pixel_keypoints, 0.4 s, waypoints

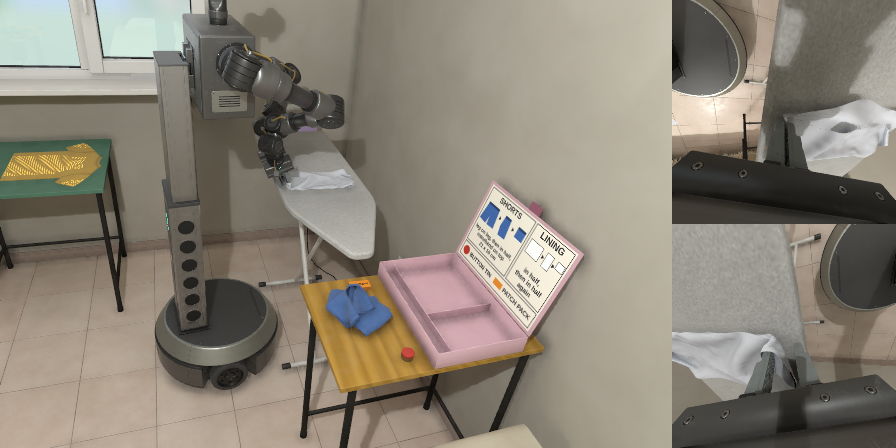R -213 -168 2009, 17 64 75, -92 37 -10, 28. L -244 -222 2091, 30 86 42, 92 -37 10, 2. Base. Camera 1049, 9 -84 -53

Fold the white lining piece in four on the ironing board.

R439398488453427489439435488 L433383500444421500441422500 B500500500
